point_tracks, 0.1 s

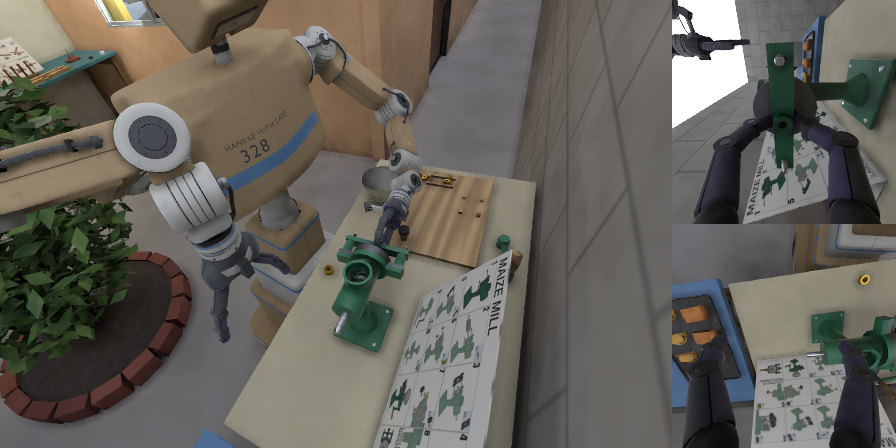R -137 129 539, 14 68 72, 58 -65 50, 126, tips 0 -74 146, 0 74 147. L 101 52 752, -42 69 -59, 13 69 71, 17, tips 0 16 145, 0 -18 146. Base. Camera 754, -14 -68 -72
0: (228.2, 255.9, 0.453)
1: (223.1, 333.5, 0.503)
2: (283.3, 267.7, 0.576)
3: (0.000, -0.074, 0.146)
4: (0.000, 0.074, 0.147)
10: (392.9, 211.3, 0.823)
11: (377.4, 249.7, 0.766)
12: (376.8, 239.8, 0.739)
13: (0.000, 0.016, 0.145)
14: (0.000, -0.018, 0.146)
base: (0.000, 0.000, 0.000)

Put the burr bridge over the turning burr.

0: (228.1, 255.9, 0.453)
1: (223.1, 333.5, 0.503)
2: (283.3, 267.8, 0.576)
10: (392.5, 211.4, 0.822)
11: (376.8, 248.0, 0.759)
12: (376.5, 241.8, 0.743)
13: (0.000, 0.010, 0.143)
14: (0.000, -0.008, 0.142)
